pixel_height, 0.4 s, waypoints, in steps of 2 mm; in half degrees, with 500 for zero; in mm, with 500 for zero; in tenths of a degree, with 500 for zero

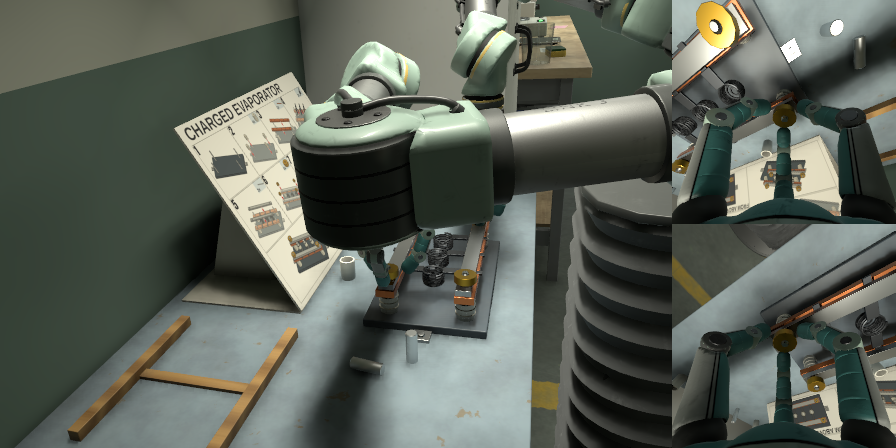R 200 362 863, 1 100 1, -98 1 -21, 35, tips 0 -26 146, 22 13 147, -22 12 146. L 41 361 693, 0 100 0, -32 0 -95, 35, tips 0 26 147, 22 -13 146, -22 -13 146. Base. Camera 1289, -3 39 92, 100 8 0

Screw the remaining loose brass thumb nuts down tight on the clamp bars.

R480209463499560502492t500504500i496498500m502500500 L387266463500561500489t500495500i495503500m505503500 B500500500
